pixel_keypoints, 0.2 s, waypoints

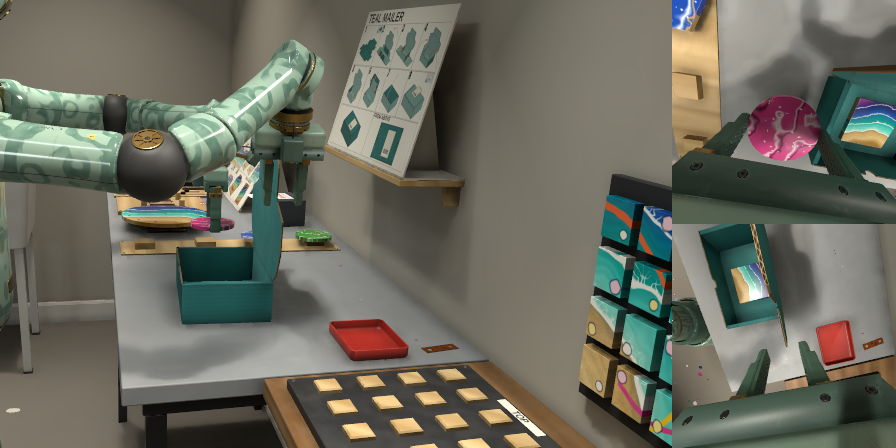R -87 -44 1179, -12 90 42, 96 0 27, 40. L -260 -7 1524, -6 97 23, 24 24 -94, 91. Base. Camera 468, 7 -97 -23

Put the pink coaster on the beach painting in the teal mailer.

R453354500 L382416466382512467378494466 B500500500
